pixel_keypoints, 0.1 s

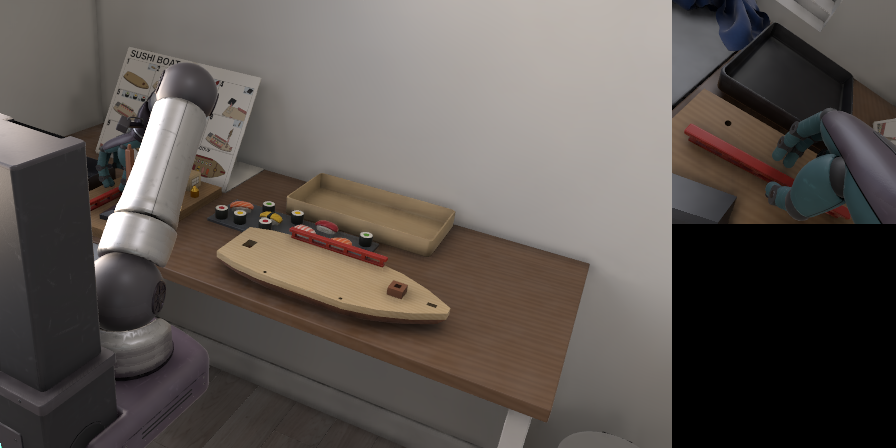R -504 -93 1518, -16 93 34, -90 -28 34, 22, tips 15 28 124, 24 65 125, 7 66 125, -10 40 66, -21 40 59. Base. Camera 721, 10 -88 -46

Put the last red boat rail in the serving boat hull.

R284369504287448504275442503t499500500i500500500m500500500r500500500l500500500 B500500500
